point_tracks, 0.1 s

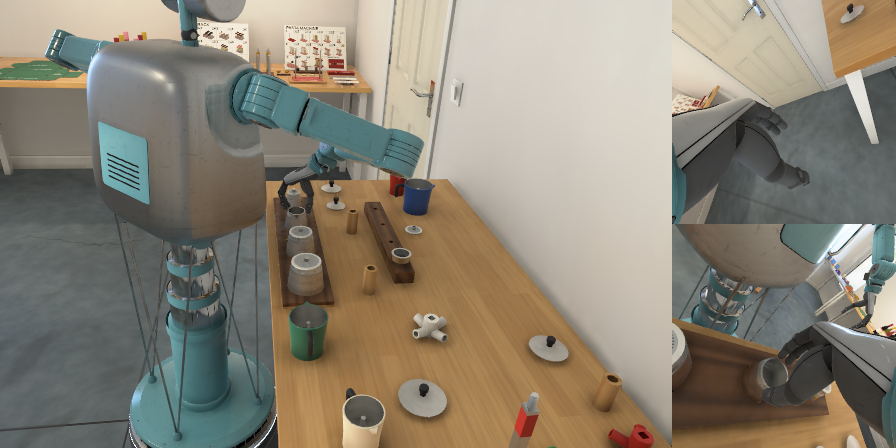R -114 -50 1455, -5 88 48, -94 -20 27, 52, tips 15 11 125, 21 77 125, 4 78 126. L -486 -263 1761, -6 88 47, -75 28 -60, 74, tips 15 -2 124, 21 -91 126, 4 -91 125. Base. Camera 1532, 5 -88 -48
0: (296.0, 166.8, 1.398)
1: (306.9, 208.0, 1.445)
2: (283.9, 203.2, 1.465)
3: (0.015, 0.011, 0.125)
4: (0.021, 0.077, 0.125)
5: (0.004, 0.078, 0.126)
10: (193.0, 113.8, 1.704)
11: (183.1, 150.2, 1.732)
12: (207.8, 145.1, 1.789)
13: (0.015, -0.002, 0.124)
14: (0.021, -0.091, 0.126)
15: (0.004, -0.091, 0.125)
base: (0.000, 0.000, 0.000)

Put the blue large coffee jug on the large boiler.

0: (306.6, 157.5, 1.398)
1: (319.9, 200.5, 1.438)
2: (291.3, 192.9, 1.472)
3: (0.015, 0.000, 0.125)
4: (0.021, 0.092, 0.125)
5: (0.004, 0.092, 0.126)
10: (192.9, 113.8, 1.704)
11: (183.1, 150.2, 1.732)
12: (207.8, 145.1, 1.789)
13: (0.015, -0.002, 0.125)
